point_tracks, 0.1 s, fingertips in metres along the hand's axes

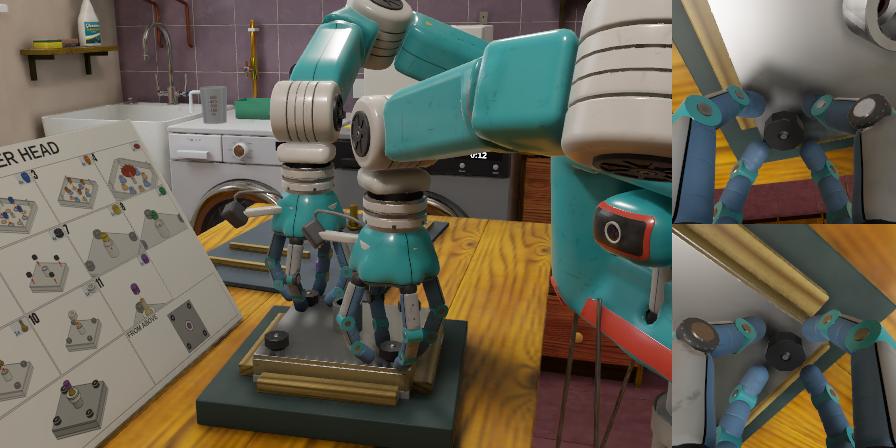R -31 82 844, 1 96 27, 36 -25 90, 37, tips 0 -25 124, 25 0 123, 0 25 123, -25 0 123. L 56 122 705, 0 96 27, -30 -26 92, 36, tips 0 25 123, 25 0 123, 0 -25 123, -25 0 123. Base. Camera 383, -1 -96 -27
0: (307.4, 193.4, 0.812)
1: (299.2, 300.7, 0.819)
2: (318.3, 284.3, 0.870)
3 thumb: (0.000, -0.025, 0.124)
4 index: (0.025, 0.000, 0.123)
5 middle: (0.000, 0.025, 0.123)
6 ring: (-0.025, 0.000, 0.123)
10: (393.6, 229.8, 0.673)
11: (381.3, 335.1, 0.731)
12: (402.4, 358.7, 0.679)
13 thumb: (0.000, 0.025, 0.123)
14 index: (0.025, 0.000, 0.123)
15 middle: (0.000, -0.025, 0.123)
16 ring: (-0.025, 0.000, 0.123)
base: (0.000, 0.000, 0.000)

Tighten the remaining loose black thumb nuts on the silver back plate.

0: (306.5, 193.2, 0.811)
1: (309.7, 301.0, 0.817)
2: (307.0, 283.4, 0.871)
3 thumb: (0.000, -0.025, 0.123)
5 middle: (0.000, 0.025, 0.124)
10: (392.3, 229.2, 0.673)
11: (369.7, 337.5, 0.724)
12: (412.7, 355.1, 0.685)
14 index: (0.026, 0.000, 0.123)
15 middle: (0.000, -0.026, 0.123)
16 ring: (-0.026, 0.000, 0.123)
